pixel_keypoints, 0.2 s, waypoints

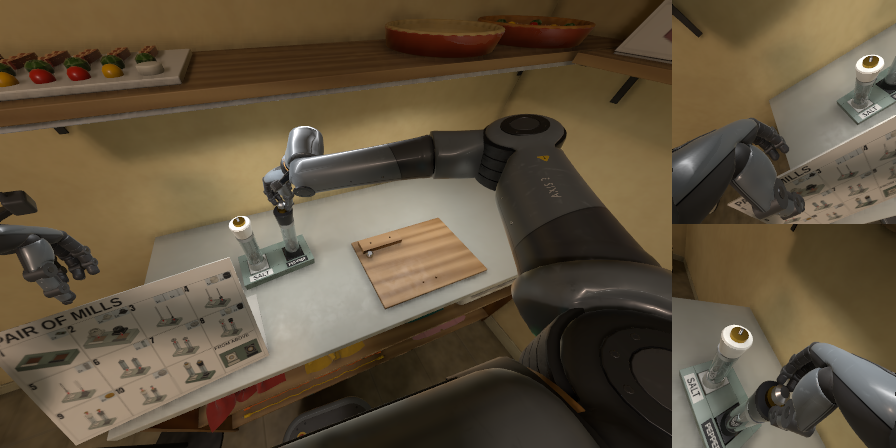R -153 -60 637, 1 67 74, -79 -45 42, 31, tips 17 23 123, 26 71 125, 6 71 125, -13 40 66. L -448 99 385, 18 86 48, 50 34 -80, 59, tips 17 -9 124, 27 -85 125, 6 -85 125, -16 -85 121. Base. Head -16 47. Camera 686, 0 -68 -73

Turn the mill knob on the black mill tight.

R437412501452469510439464492t500500500i500500500m500500500r500500500 L181494501229605495251565506t500500500i500500500m500500500r500500500 B500500500
